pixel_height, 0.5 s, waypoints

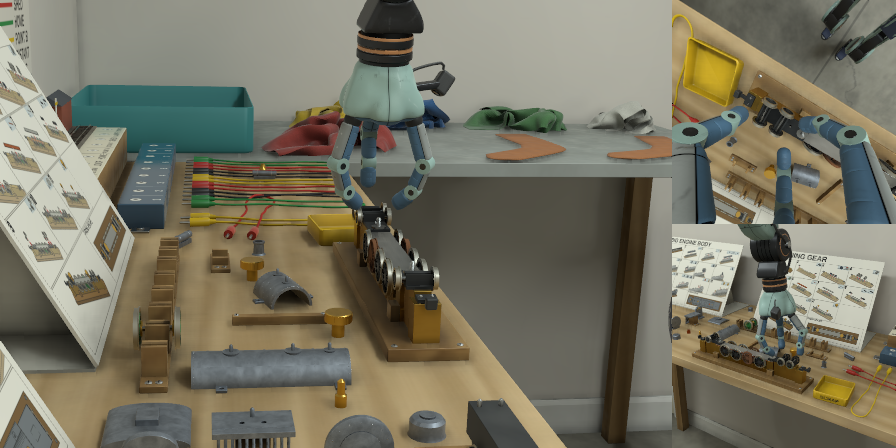R 50 213 1055, -2 99 15, 13 15 -98, 57, tips 0 -53 147, 24 14 146, -25 14 146. Base. Camera 304, 1 23 97, 100 -3 0

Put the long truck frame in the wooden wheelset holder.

R374203077500500500501t500499500i500500500m500500500
